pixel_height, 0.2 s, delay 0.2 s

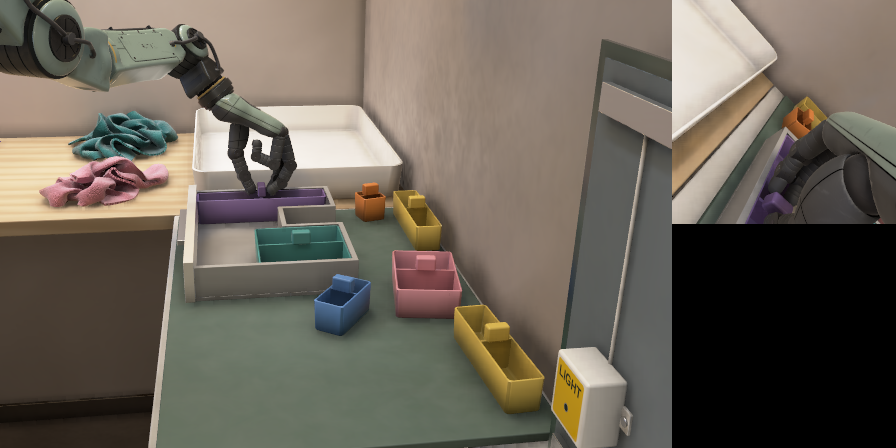R -125 447 1320, 4 98 -17, 99 -1 15, 17, tips 19 38 148, 30 74 150, 8 74 150, -13 51 68. Base. Camera 528, 0 37 93, 100 -1 0

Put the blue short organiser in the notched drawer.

R260160125500499500507t500498500i500504500m500504500r500498511 B500500500
